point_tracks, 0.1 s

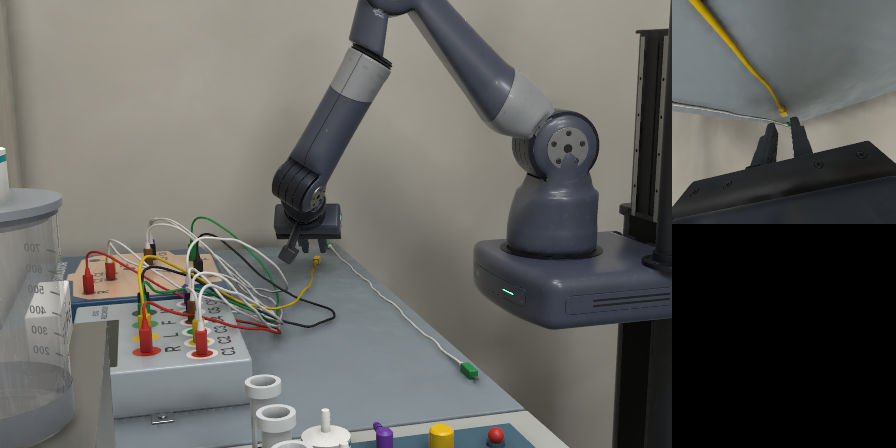R -40 39 1501, 8 45 89, -100 0 9, 21. Base. Camera 1237, -2 -98 -20
0: (305.8, 214.4, 1.394)
1: (324.3, 244.6, 1.499)
2: (301.9, 244.7, 1.503)
base: (0.000, 0.000, 0.000)

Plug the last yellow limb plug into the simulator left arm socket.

0: (306.1, 215.5, 1.398)
1: (324.5, 245.5, 1.503)
2: (302.2, 245.6, 1.507)
